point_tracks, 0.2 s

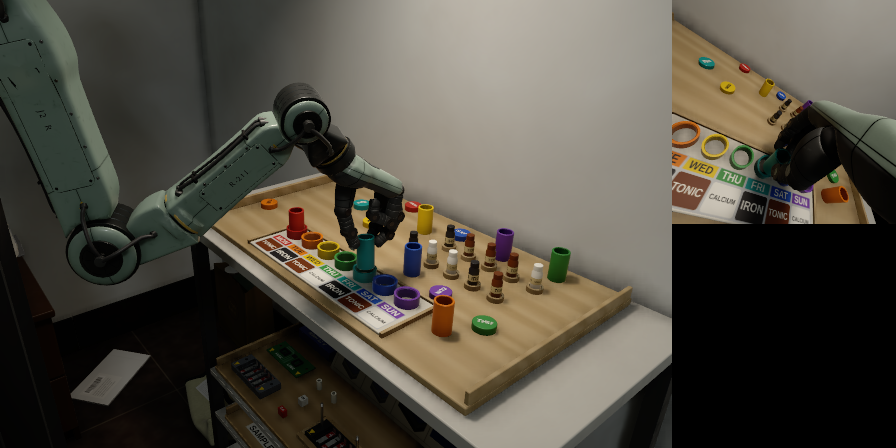R 51 21 963, 0 90 43, 88 -20 43, 22, tips 19 34 148, 31 74 150, 7 75 149, -13 51 68. Base. Camera 528, 0 -91 -43
0: (366.8, 168.6, 0.912)
1: (354.2, 238.2, 0.954)
2: (375.4, 233.1, 0.972)
3: (0.019, 0.034, 0.148)
4: (0.031, 0.074, 0.150)
5: (0.007, 0.075, 0.149)
6: (-0.013, 0.051, 0.068)
base: (0.000, 0.000, 0.000)

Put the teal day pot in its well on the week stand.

0: (366.8, 168.5, 0.912)
1: (358.0, 237.3, 0.957)
2: (371.7, 234.0, 0.969)
3: (0.021, 0.048, 0.145)
4: (0.030, 0.064, 0.147)
5: (0.007, 0.070, 0.147)
base: (0.000, 0.000, 0.001)
